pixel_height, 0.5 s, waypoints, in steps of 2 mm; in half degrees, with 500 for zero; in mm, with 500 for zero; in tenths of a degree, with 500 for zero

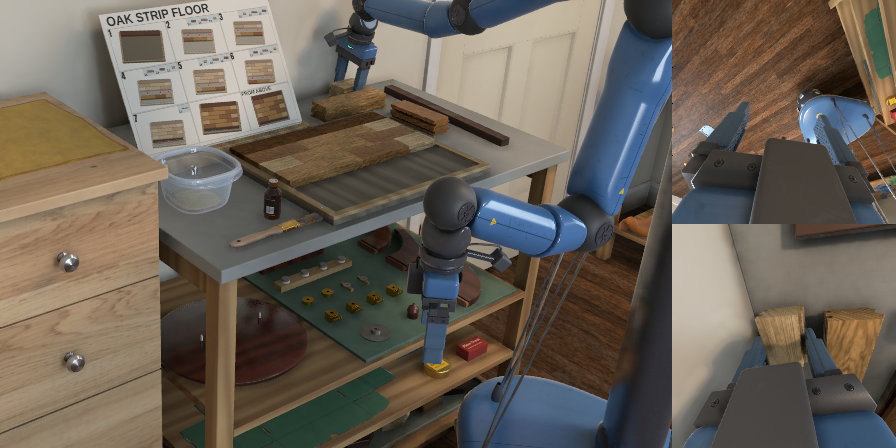R 87 789 2355, -13 98 14, 69 19 -70, 57. L 200 798 1223, 0 100 0, 7 0 100, 94. Base. Camera 1626, 3 45 89, 100 -7 0

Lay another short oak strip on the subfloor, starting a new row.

R345081434500500500491 L431334415500500500500 B500500500
